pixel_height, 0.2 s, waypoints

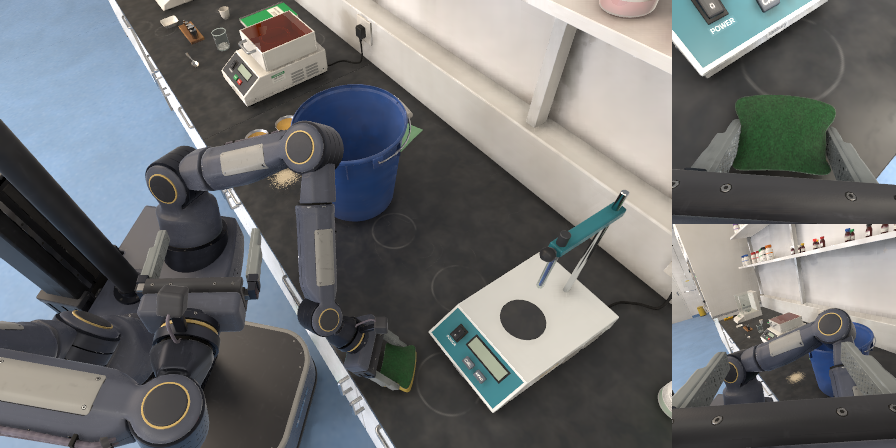R -217 457 336, -3 7 100, 99 11 2, 110. L 23 941 336, 63 76 -18, -26 -1 -97, 77. Camera 962, -9 79 61, 99 11 0

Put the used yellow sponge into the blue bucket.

R208239505500500500500 L389355019501500501499
